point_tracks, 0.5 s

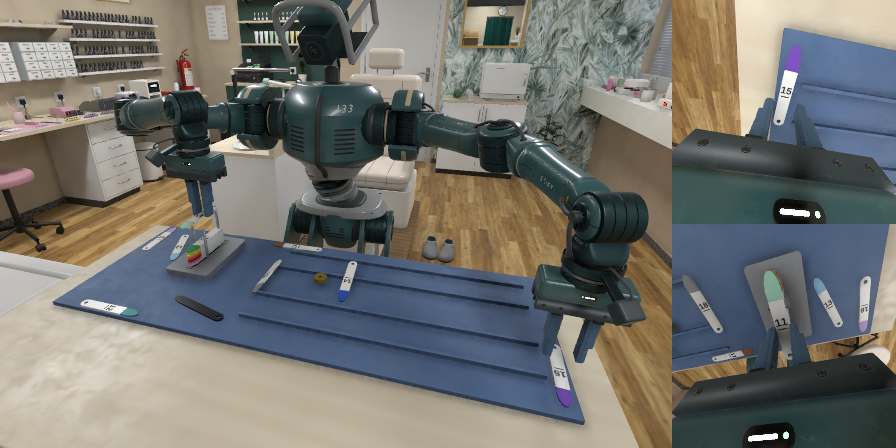R -282 -30 807, 0 90 43, -96 -12 27, 17. L 328 179 549, 0 90 44, -94 -15 31, 30. Base. Camera 442, 0 -90 -43
0: (192.7, 152.9, 0.756)
1: (209.5, 209.6, 0.802)
2: (194.5, 207.6, 0.812)
10: (586.3, 277.8, 0.497)
11: (543.6, 343.4, 0.557)
12: (582.6, 352.0, 0.541)
base: (0.000, 0.000, 0.000)

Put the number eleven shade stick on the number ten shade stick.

0: (194.0, 156.3, 0.760)
1: (207.2, 212.0, 0.809)
2: (199.0, 211.0, 0.814)
10: (586.3, 278.1, 0.497)
11: (543.5, 343.7, 0.557)
12: (582.6, 352.3, 0.541)
